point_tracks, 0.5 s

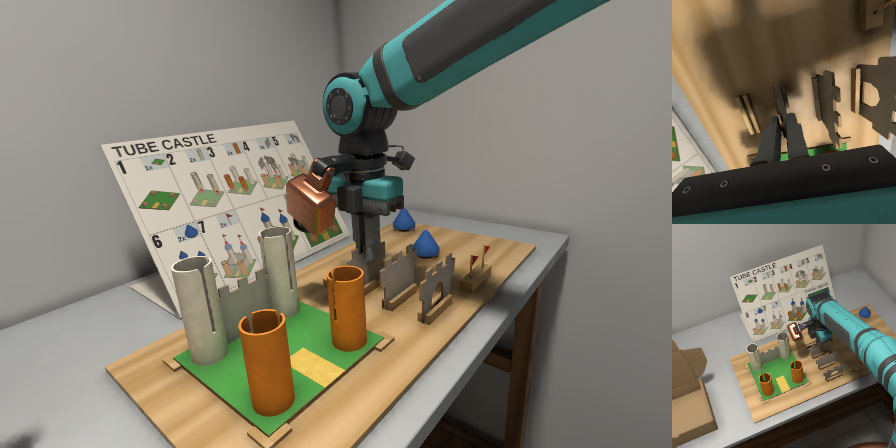R 49 43 605, 7 95 32, 75 16 -64, 10. Camera 313, -7 -95 -32
0: (362.6, 175.9, 0.567)
1: (358.7, 248.4, 0.615)
2: (373.6, 252.3, 0.596)

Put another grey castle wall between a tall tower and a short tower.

0: (362.3, 167.3, 0.564)
1: (360.8, 241.5, 0.608)
2: (371.0, 244.0, 0.595)
